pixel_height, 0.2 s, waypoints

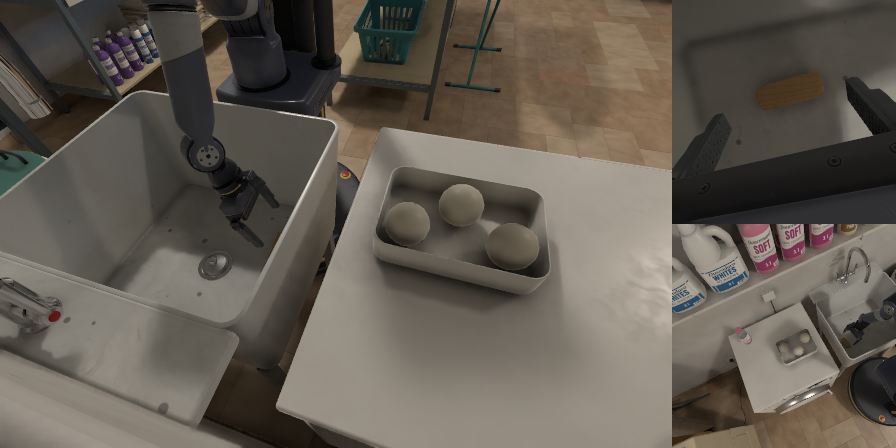R -194 602 471, 36 93 -8, -19 0 -98, 110. Camera 732, -3 79 61, 100 4 0

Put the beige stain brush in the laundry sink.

R245179267500500499500
